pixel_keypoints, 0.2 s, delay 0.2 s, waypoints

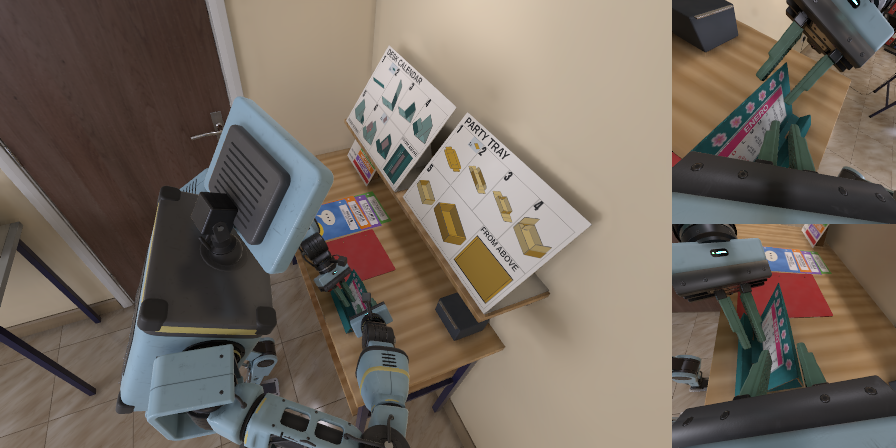R 94 253 1130, -6 -19 98, 90 -44 -4, 36. L 41 246 1167, 53 84 10, -74 51 -44, 14. Base. Camera 1106, 0 -66 -75

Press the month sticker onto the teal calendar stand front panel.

R536656464520635468539621468 L488535514500589508512577512 B500500500
